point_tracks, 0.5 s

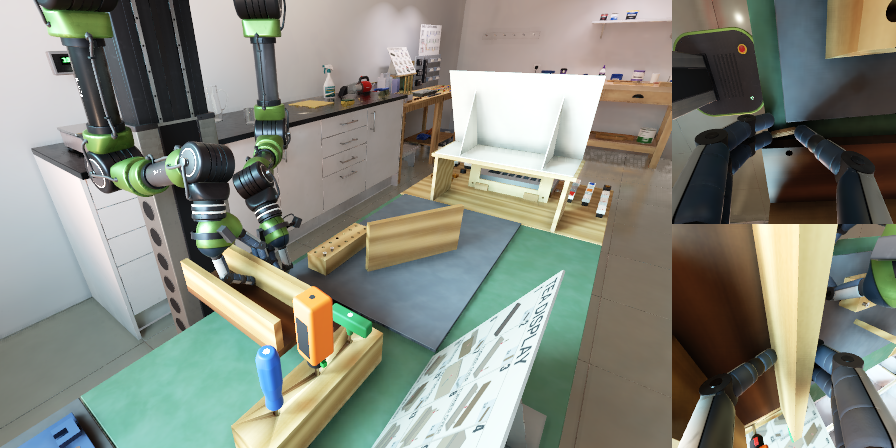R -166 99 719, 47 71 52, 55 -70 46, 13, tips 0 -16 145, 12 13 147, -12 15 147. L -148 120 895, 1 89 46, 66 34 -67, 23, tips 0 20 145, 12 -19 146, -12 -20 147. Base. Camera 534, -1 -89 -46
0: (215.5, 230.4, 0.657)
1: (248.3, 277.9, 0.711)
2: (258.8, 265.7, 0.726)
3: (0.000, -0.016, 0.145)
4: (0.012, 0.013, 0.147)
5: (-0.012, 0.015, 0.147)
10: (272.5, 228.6, 0.840)
11: (281.4, 273.9, 0.880)
12: (272.2, 266.7, 0.909)
13: (0.000, 0.020, 0.145)
14: (0.012, -0.019, 0.146)
15: (-0.012, -0.020, 0.147)
base: (0.000, 0.000, 0.000)

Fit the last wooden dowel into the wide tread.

0: (215.6, 230.4, 0.657)
1: (250.5, 275.4, 0.714)
2: (256.9, 267.9, 0.724)
3: (0.000, -0.010, 0.144)
4: (0.012, 0.009, 0.145)
5: (-0.012, 0.009, 0.145)
10: (278.1, 223.7, 0.839)
11: (285.7, 268.5, 0.882)
12: (278.3, 262.9, 0.905)
13: (0.000, 0.015, 0.144)
14: (0.012, -0.017, 0.146)
15: (-0.012, -0.013, 0.145)
